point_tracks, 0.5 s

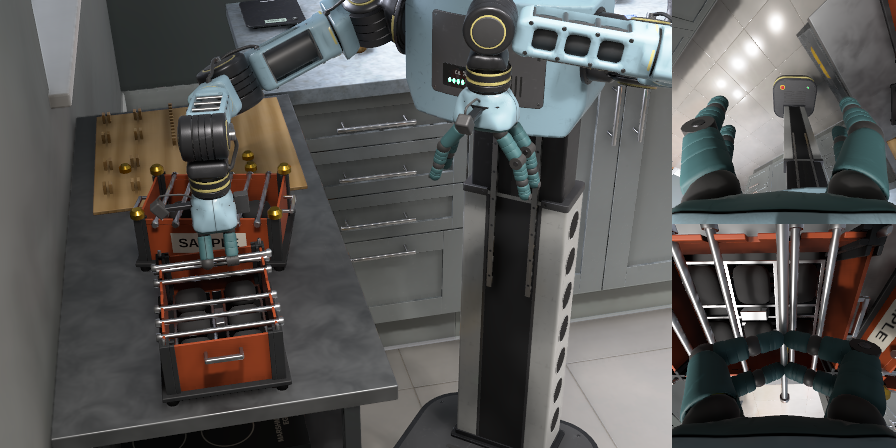R -177 64 1536, 5 85 53, -17 -51 84, 0, tips 19 -7 107, 19 7 107, -19 7 107, -19 -7 107. L 206 -68 1387, 4 86 52, -87 -22 44, 112, tips 19 66 131, 19 -66 131, -19 -66 131, -19 66 131. Base. Camera 960, -4 -86 -51
0: (211.0, 197.2, 1.473)
1: (220.2, 268.1, 1.528)
2: (219.3, 261.0, 1.545)
3: (0.019, -0.007, 0.107)
4: (0.019, 0.007, 0.107)
5: (-0.019, 0.007, 0.107)
6: (-0.019, -0.007, 0.107)
10: (486.6, 94.8, 1.326)
11: (439.8, 165.1, 1.416)
12: (528.7, 184.1, 1.359)
13: (0.019, 0.066, 0.131)
14: (0.019, -0.066, 0.131)
15: (-0.019, -0.066, 0.131)
16: (-0.019, 0.066, 0.131)
base: (0.000, 0.000, 0.000)

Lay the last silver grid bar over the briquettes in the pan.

0: (214.0, 213.9, 1.459)
1: (222.4, 285.3, 1.512)
2: (221.3, 278.0, 1.529)
3: (0.019, 0.001, 0.101)
4: (0.019, -0.006, 0.097)
5: (-0.019, -0.006, 0.096)
6: (-0.019, 0.007, 0.095)
10: (487.0, 94.5, 1.326)
11: (440.1, 164.8, 1.416)
12: (528.9, 183.8, 1.359)
